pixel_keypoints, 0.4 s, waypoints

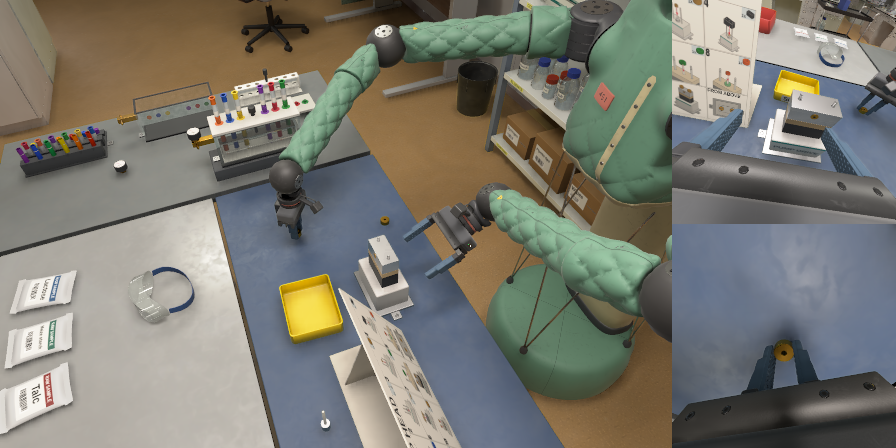R -114 20 1408, 7 68 73, -28 71 -64, 25. L 195 72 1140, -79 58 21, -32 -67 67, 110. Camera 1863, -6 -68 -73

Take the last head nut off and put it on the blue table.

R455472510462509508458521512 L617503576564513561587568566
